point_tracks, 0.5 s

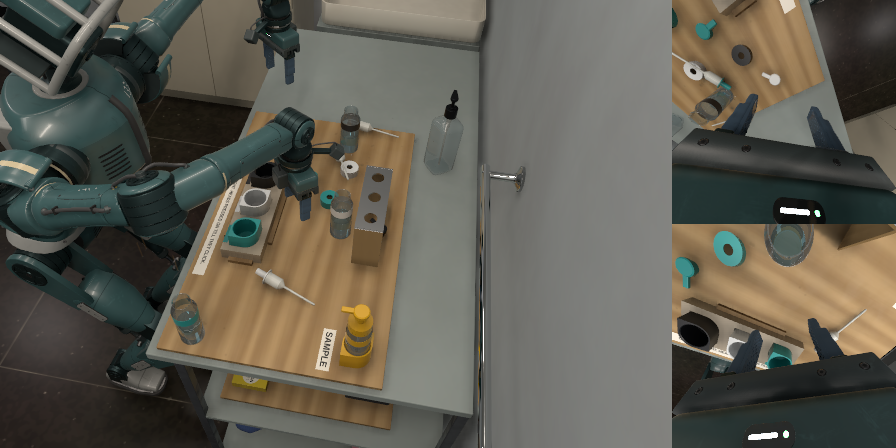R -83 -45 1156, -3 63 78, 47 69 -54, 65. L -138 -375 1330, -3 63 77, -64 -61 47, 70. Base. Camera 1004, 3 -63 -78
0: (294.5, 161.6, 1.062)
1: (287.7, 188.8, 1.178)
2: (305.0, 215.6, 1.133)
10: (276.0, 25.0, 1.237)
11: (268.2, 61.2, 1.352)
12: (289.8, 78.7, 1.309)
base: (0.000, 0.000, 0.000)

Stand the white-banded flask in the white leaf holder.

0: (341.5, 146.9, 1.057)
1: (337.9, 174.7, 1.177)
2: (341.8, 203.9, 1.123)
10: (276.1, 25.1, 1.238)
11: (268.2, 61.3, 1.352)
12: (289.8, 78.8, 1.309)
